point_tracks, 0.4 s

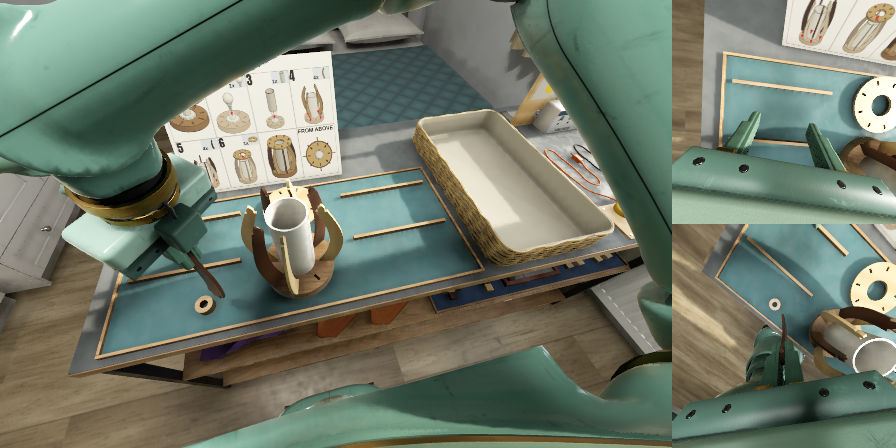R -188 40 320, -15 53 83, 42 -73 54, 5. L -346 -32 484, -2 33 94, 99 -11 6, 64. Base. Camera 523, 0 -58 -82
0: (139.5, 195.9, 0.220)
1: (179.2, 262.7, 0.314)
2: (193.5, 247.2, 0.327)
10: (99.5, 174.2, 0.370)
11: (176.3, 203.9, 0.486)
12: (130.6, 208.5, 0.481)
base: (0.000, 0.000, 0.000)

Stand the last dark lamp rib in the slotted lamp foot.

0: (232.4, 225.4, 0.204)
1: (252.5, 286.3, 0.299)
2: (264.1, 273.2, 0.309)
10: (170.1, 152.6, 0.430)
11: (222.3, 196.3, 0.531)
12: (182.6, 195.8, 0.533)
